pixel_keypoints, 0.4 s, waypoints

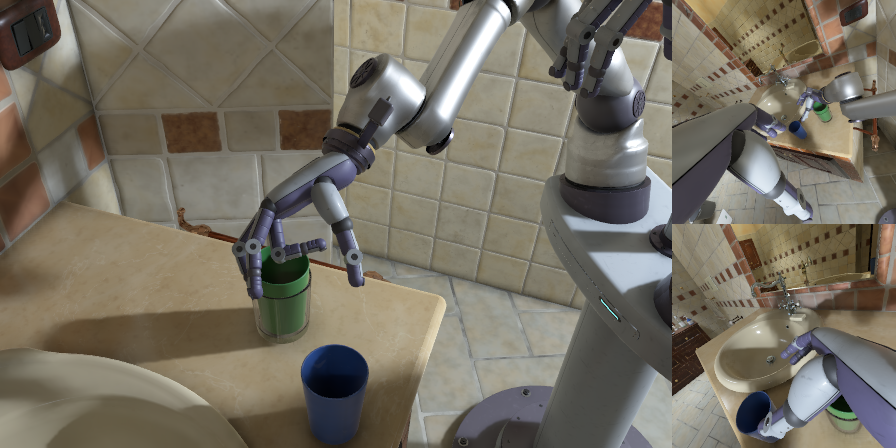R -35 61 743, 11 97 -22, -99 10 -4, 95, tips 16 -5 137, 28 107 138, 5 107 138, -11 31 88. L 273 -158 640, -1 76 65, 92 -24 29, 106, tips 17 12 136, 28 -115 137, 6 -116 138, -18 -116 134. Camera 1592, 1 -76 -65

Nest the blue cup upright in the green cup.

R503494402550671438438654460t500500500i500499500m500500500r500500499 L824100500
